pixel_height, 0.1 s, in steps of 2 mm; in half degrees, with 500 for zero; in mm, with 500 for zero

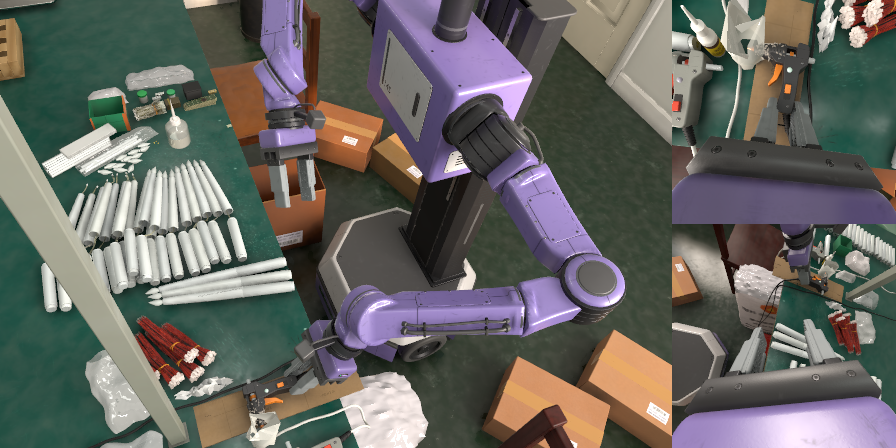R -23 726 602, 15 74 -66, -68 -41 -61, 54. L -8 905 335, -53 82 -21, -36 0 93, 21. Camera 1679, 5 80 60, 100 -7 0

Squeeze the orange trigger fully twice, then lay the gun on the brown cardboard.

L296379387500500500524
